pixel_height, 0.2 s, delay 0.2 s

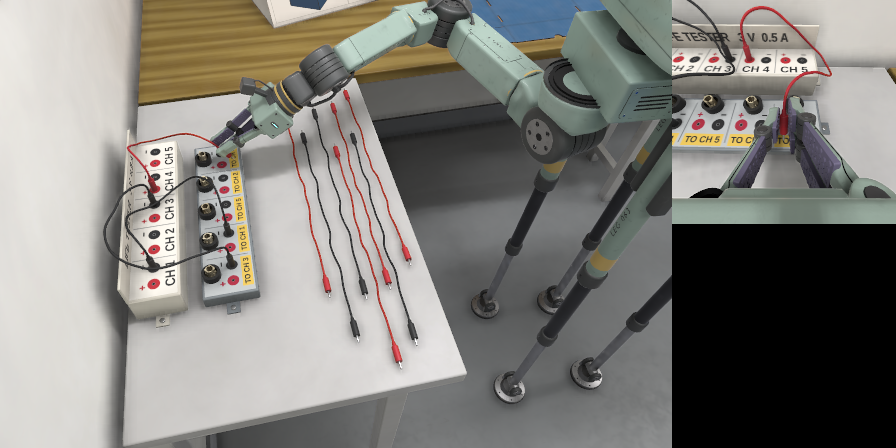R -221 696 736, -80 57 -18, -22 1 98, 10. Base. Camera 772, 0 79 61, 100 0 0

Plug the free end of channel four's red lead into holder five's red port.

R209148073501502502498 B500500500
